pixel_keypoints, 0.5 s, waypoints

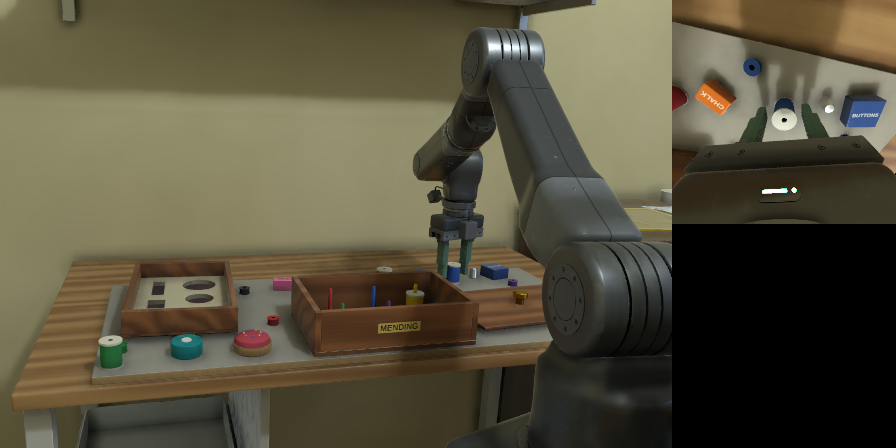R 249 98 1342, -4 97 22, 85 -8 52, 50. Base. Camera 421, 4 -97 -22

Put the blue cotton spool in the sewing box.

R620485500607569505623565495 B500500500
